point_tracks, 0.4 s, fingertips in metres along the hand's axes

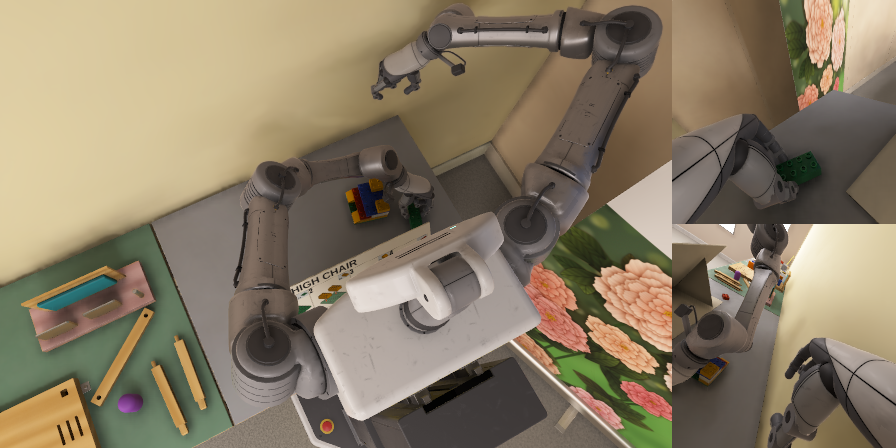R 143 -321 1261, -5 36 93, -98 19 -12, 35, tips 14 15 125, 16 86 127, 7 47 80, -11 43 71. L 221 -28 1407, 2 63 78, -99 14 -9, 16, tips 15 -27 134, 16 -72 136, 7 -47 80, -11 -43 71. Base. Camera 1335, 4 -33 -94
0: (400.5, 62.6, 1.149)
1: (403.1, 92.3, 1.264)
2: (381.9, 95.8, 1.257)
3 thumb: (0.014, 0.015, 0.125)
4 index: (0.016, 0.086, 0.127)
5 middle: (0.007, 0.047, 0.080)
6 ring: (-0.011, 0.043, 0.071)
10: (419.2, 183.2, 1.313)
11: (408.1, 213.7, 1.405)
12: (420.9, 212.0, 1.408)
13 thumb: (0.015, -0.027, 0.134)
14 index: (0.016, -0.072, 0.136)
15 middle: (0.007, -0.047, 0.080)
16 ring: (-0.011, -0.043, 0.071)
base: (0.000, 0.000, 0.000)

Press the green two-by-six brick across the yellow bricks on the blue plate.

4 index: (0.016, 0.085, 0.127)
5 middle: (0.006, 0.047, 0.080)
10: (419.2, 183.2, 1.313)
11: (410.9, 213.4, 1.406)
12: (418.0, 212.4, 1.408)
13 thumb: (0.019, -0.068, 0.117)
14 index: (0.023, -0.033, 0.117)
15 middle: (0.007, -0.047, 0.075)
16 ring: (-0.011, -0.044, 0.067)
